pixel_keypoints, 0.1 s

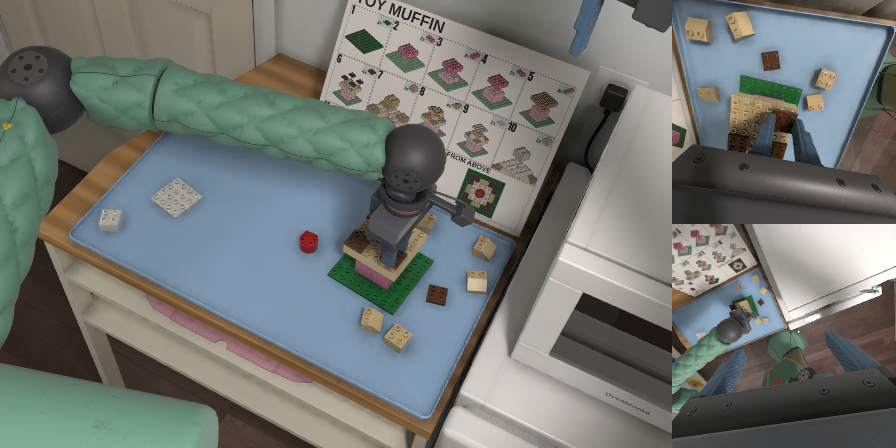R 290 -150 759, -5 60 79, 79 52 -34, 110. L 89 41 1184, -5 61 79, -57 63 -52, 25. Camera 1079, 5 -60 -79

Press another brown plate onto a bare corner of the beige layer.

R846123500 L566466501551551504562531499
